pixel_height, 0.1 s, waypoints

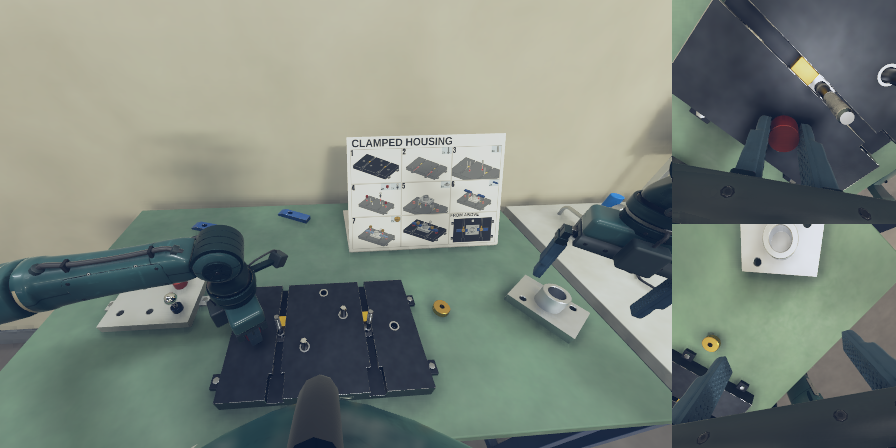R 380 316 230, 0 100 1, 81 1 -58, 110. L -158 456 234, 0 100 0, 55 0 -83, 27. Base. Head -3 40. Camera 503, 0 64 77, 100 0 0

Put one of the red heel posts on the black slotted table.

R586285187500499500500 L251329047499499500515 B501500500
